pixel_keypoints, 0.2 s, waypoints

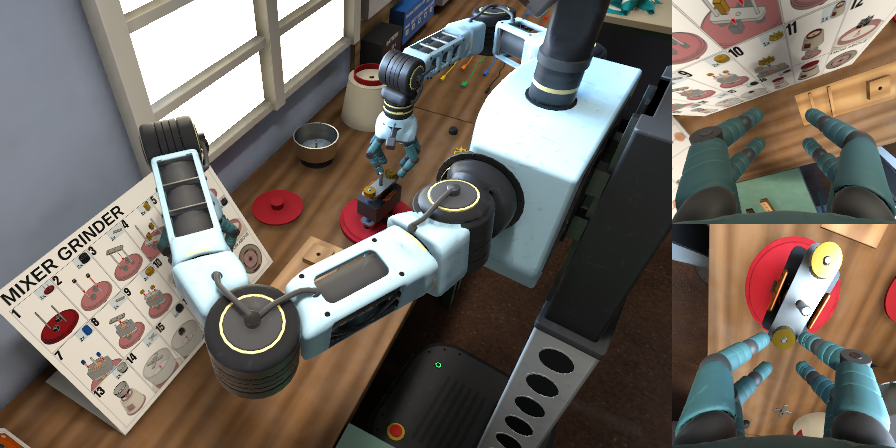R 123 -128 1097, 0 71 71, -98 -16 15, 29, tips 19 -22 131, 19 23 131, -19 21 131, -19 -22 131. L -215 53 820, 1 71 70, 76 -46 46, 43, tips 19 30 131, 19 -30 131, -19 -29 131, -19 30 131. Base. Camera 815, 0 -71 -70

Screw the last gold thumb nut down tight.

R558341501566411503541411498t500499500i500500501m500500500r500500500 L353464501387532502350561499t500500500i500501500m500501500r500499500 B500501500
